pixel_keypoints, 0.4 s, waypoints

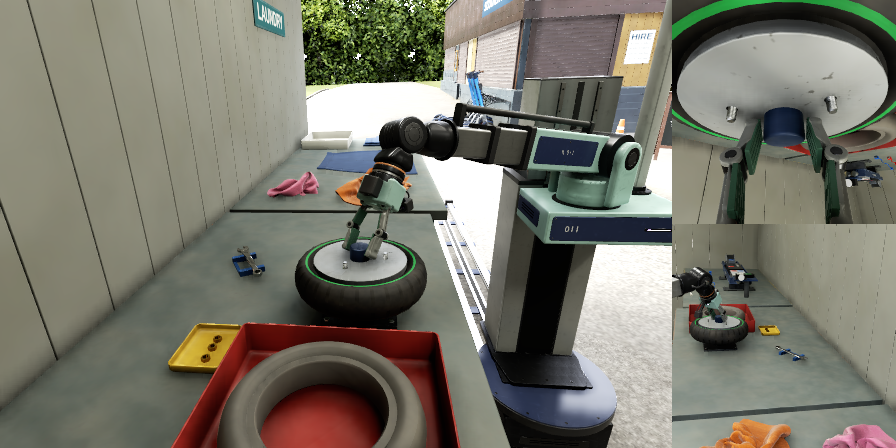R 46 43 720, -36 93 -9, 73 22 -65, 43. Base. Camera 429, -3 -93 -36

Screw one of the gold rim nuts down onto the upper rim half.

R548439501511519505541534497 B500500500
